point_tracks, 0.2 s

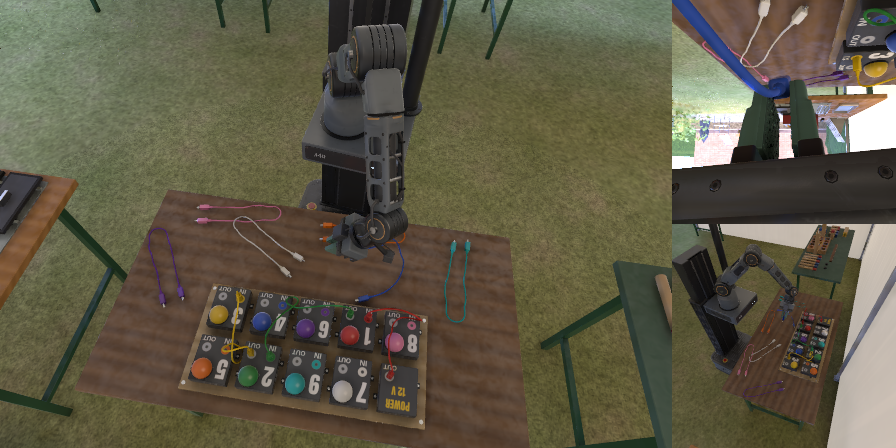R -4 53 993, -59 28 76, -13 89 -44, 13. Base. Camera 1058, 3 -53 -84
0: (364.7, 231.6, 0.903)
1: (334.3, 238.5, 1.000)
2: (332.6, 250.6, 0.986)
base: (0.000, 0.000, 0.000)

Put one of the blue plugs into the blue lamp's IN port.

0: (346.4, 220.3, 0.849)
1: (326.6, 233.3, 0.957)
2: (324.8, 240.9, 0.949)
